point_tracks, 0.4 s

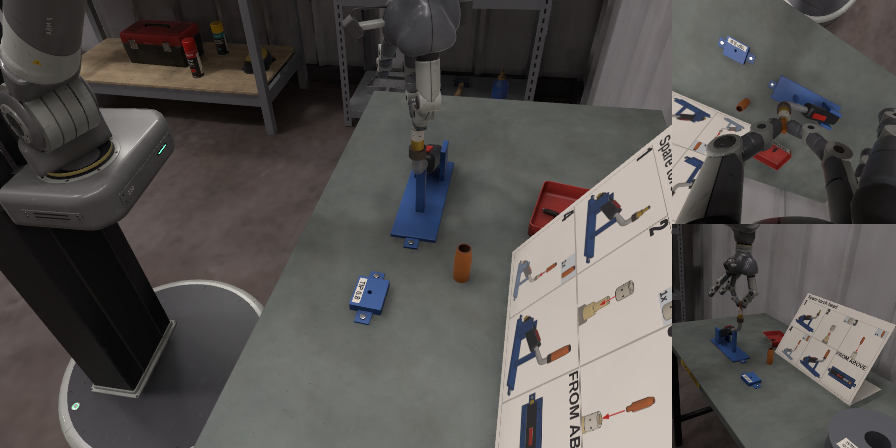R 121 -166 736, 9 73 68, -12 -67 73, 3, tips 0 -14 175, 30 121 160, 0 12 177, -30 120 161. Camera 629, -9 -73 -68
0: (419.7, 28.6, 0.654)
1: (419.5, 113.7, 0.727)
2: (415.8, 105.8, 0.744)
3: (0.000, -0.014, 0.175)
4: (0.030, 0.121, 0.160)
5: (0.000, 0.012, 0.177)
6: (-0.030, 0.120, 0.161)

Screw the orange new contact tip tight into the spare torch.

0: (419.8, 28.2, 0.654)
1: (413.9, 112.5, 0.730)
2: (421.4, 106.4, 0.741)
3: (0.000, 0.020, 0.154)
4: (0.030, 0.108, 0.169)
5: (0.000, -0.038, 0.141)
6: (-0.030, 0.108, 0.170)
